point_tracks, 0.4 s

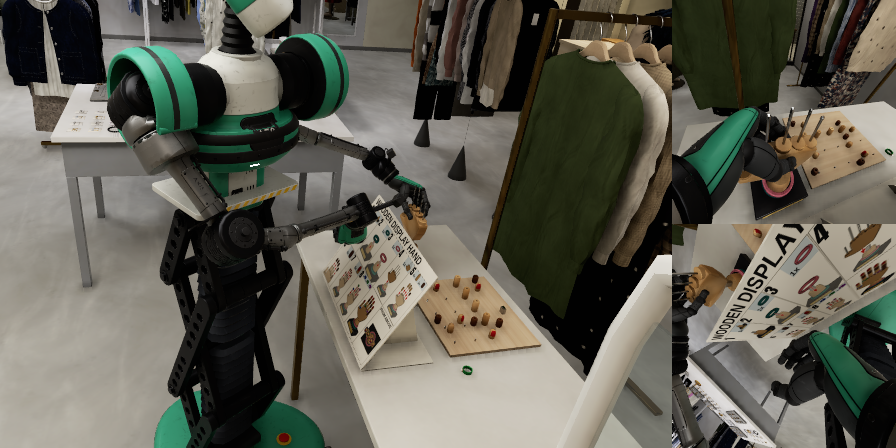R 29 -18 1446, -33 -38 87, 19 87 45, 28, tips 15 25 124, 21 69 125, 4 68 125, -12 69 122, -28 71 109. L 245 -27 1653, 12 96 -25, -97 6 -25, 23, tips 15 -26 124, 21 -64 125, 4 -64 125, -13 -63 122, -28 -62 109. Base. Camera 937, 10 -87 -48
0: (362.6, 234.0, 1.342)
1: (344.2, 208.2, 1.435)
2: (347.5, 224.0, 1.457)
3: (0.015, 0.025, 0.124)
4: (0.021, 0.069, 0.125)
5: (0.004, 0.068, 0.125)
6: (-0.012, 0.069, 0.122)
7: (-0.028, 0.071, 0.109)
10: (409.6, 177.2, 1.683)
11: (409.1, 214.6, 1.647)
12: (422.2, 213.9, 1.658)
13: (0.015, -0.026, 0.124)
14: (0.021, -0.064, 0.125)
15: (0.004, -0.064, 0.125)
16: (-0.013, -0.063, 0.122)
17: (-0.028, -0.062, 0.109)
base: (0.000, 0.000, 0.000)

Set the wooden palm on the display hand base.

0: (362.6, 234.1, 1.342)
1: (344.2, 208.2, 1.435)
2: (347.5, 224.1, 1.457)
10: (408.7, 177.0, 1.684)
11: (410.5, 214.3, 1.650)
12: (419.0, 213.9, 1.657)
13: (0.014, -0.048, 0.117)
14: (0.021, -0.053, 0.121)
15: (0.004, -0.059, 0.123)
16: (-0.012, -0.057, 0.120)
17: (-0.027, -0.060, 0.109)
